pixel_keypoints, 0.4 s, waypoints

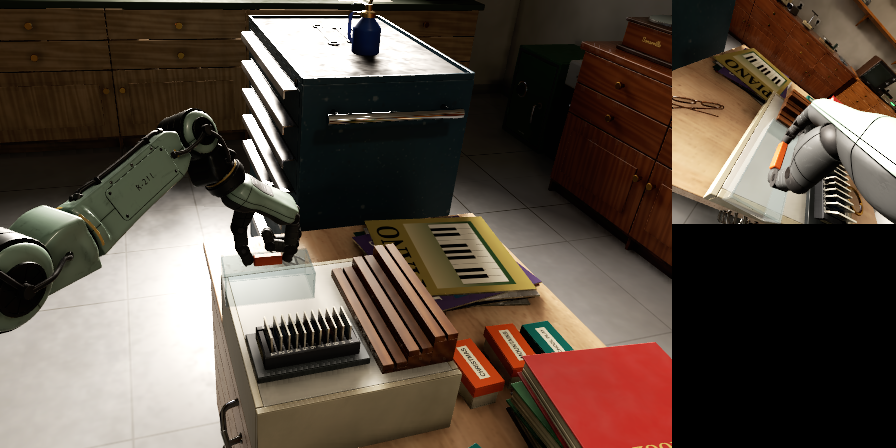R -116 53 1026, -7 86 51, 97 -7 24, 30, tips 19 22 148, 20 90 150, 8 52 90, -13 49 79. Base. Camera 771, 7 -86 -51

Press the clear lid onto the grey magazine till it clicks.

R433452500422545502441542498t501508499i500491499m500500497r500500498 B500500500
